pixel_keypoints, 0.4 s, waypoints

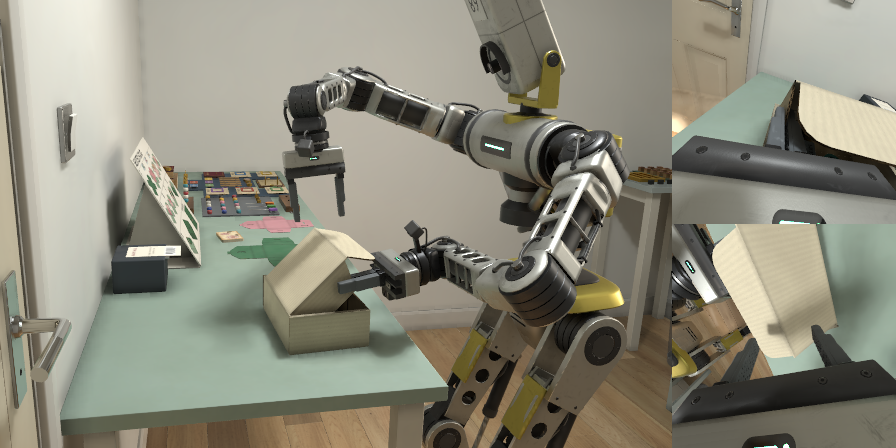R -32 -22 1240, 10 97 22, -98 13 -12, 74. L 13 107 1135, -93 20 -30, -35 -30 89, 2. Base. Camera 497, 3 -97 -25

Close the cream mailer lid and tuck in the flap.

R476429475513509488467530480 L568567500504588498508595502 B500500500
